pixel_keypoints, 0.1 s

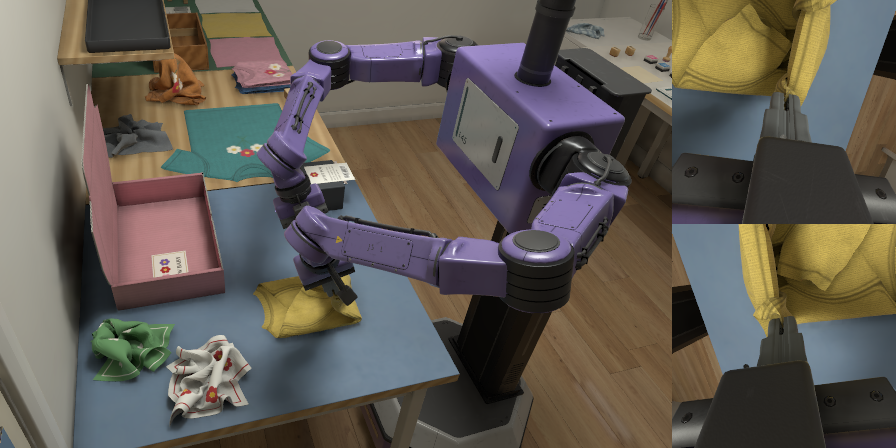R -43 44 1158, 28 83 48, -93 36 -7, 2. L -9 120 1073, 13 50 86, 93 -35 7, 3. Base. Camera 896, 7 -76 -64

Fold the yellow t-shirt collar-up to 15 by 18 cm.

R447467501469539501461543501 L469562501487599501473606501
